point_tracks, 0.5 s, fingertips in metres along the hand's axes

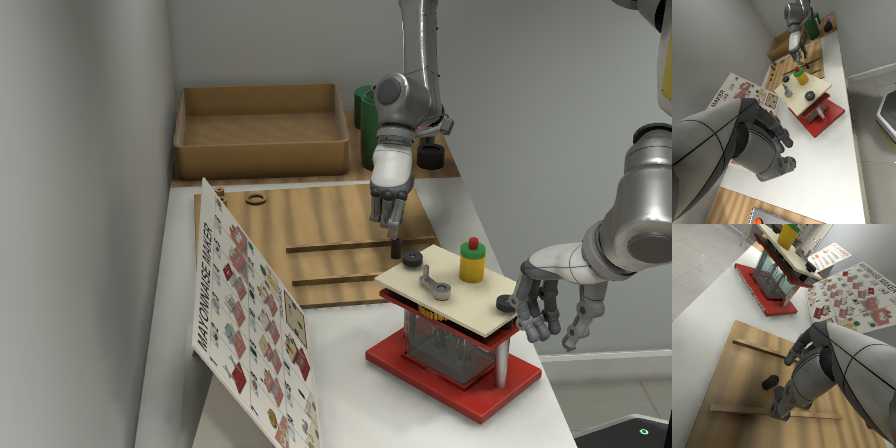R 104 11 1745, -1 88 47, -21 46 -86, 22, tips 15 24 122, 17 77 124, 7 47 80, -11 43 71. L 261 126 1163, 0 87 49, 60 39 -70, 14, tips 16 -35 134, 25 -66 135, 6 -66 135, -11 -66 131. Base. Camera 925, 0 -87 -49
0: (397.4, 167.0, 1.688)
1: (396.5, 223.8, 1.763)
2: (392.8, 234.9, 1.727)
3 thumb: (0.015, 0.024, 0.122)
4 index: (0.017, 0.077, 0.124)
5 middle: (0.007, 0.047, 0.080)
6 ring: (-0.011, 0.043, 0.071)
10: (571.0, 241.9, 1.104)
11: (569.9, 337.9, 1.151)
12: (547.8, 324.2, 1.175)
13 thumb: (0.016, -0.035, 0.134)
14 index: (0.025, -0.066, 0.135)
15 middle: (0.006, -0.066, 0.135)
16 ring: (-0.011, -0.066, 0.131)
base: (0.000, 0.000, 0.000)

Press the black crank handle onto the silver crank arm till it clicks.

0: (396.7, 184.0, 1.704)
1: (396.0, 240.2, 1.777)
2: (392.5, 250.8, 1.744)
3 thumb: (0.015, 0.026, 0.122)
4 index: (0.017, 0.074, 0.124)
5 middle: (0.007, 0.048, 0.080)
6 ring: (-0.011, 0.043, 0.072)
10: (571.1, 242.0, 1.104)
11: (570.0, 338.0, 1.151)
12: (547.8, 324.2, 1.175)
13 thumb: (0.016, -0.036, 0.134)
